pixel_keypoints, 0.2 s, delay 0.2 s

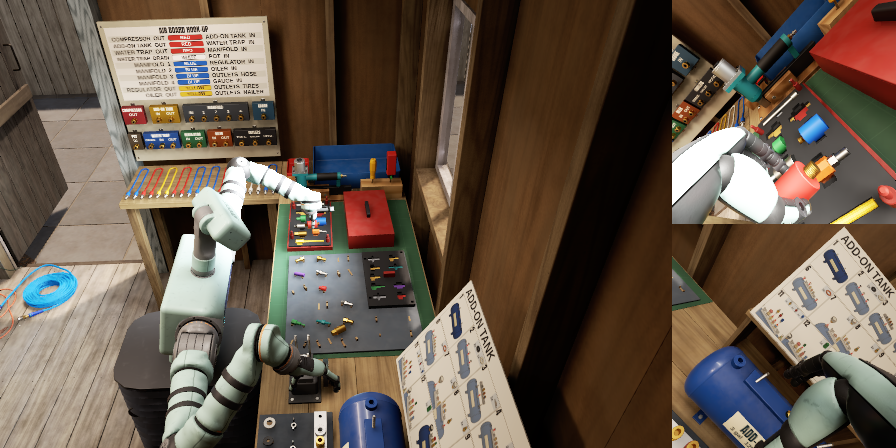R -51 372 1169, 2 80 60, 100 -5 3, 81, tips 13 -10 103, 18 89 104, 3 90 105. L -99 -4 2099, 1 81 59, 20 58 -79, 16, tips 13 -18 105, 13 -56 105, 6 -37 53. Base. Camera 1359, -2 -80 -60

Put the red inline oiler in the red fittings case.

Rt500500500i500500500 L478439544480476546479471540t501486496i502514496m500500500 B500500500
